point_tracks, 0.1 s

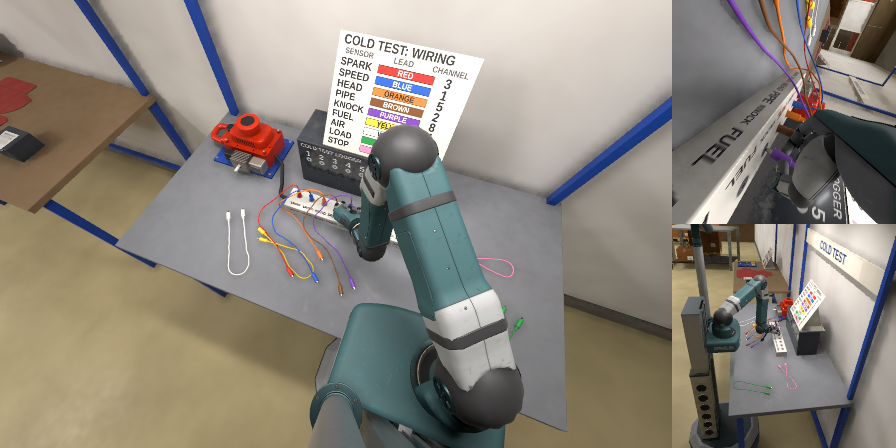R 52 -64 912, 31 -50 81, -94 -31 17, 1, tips 16 35 105, 18 57 108, 7 45 62. Base. Head 21 61. Camera 840, 0 -48 -88
0: (339.6, 221.9, 0.815)
1: (353.0, 205.3, 0.910)
2: (347.2, 203.4, 0.914)
3: (0.016, 0.035, 0.105)
4: (0.018, 0.057, 0.108)
5: (0.007, 0.045, 0.062)
base: (0.000, 0.000, 0.000)
head: (0.361, 1.072)

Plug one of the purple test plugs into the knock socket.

0: (340.0, 222.8, 0.818)
1: (353.0, 206.1, 0.913)
2: (347.5, 204.4, 0.917)
3: (0.018, 0.043, 0.101)
4: (0.020, 0.048, 0.103)
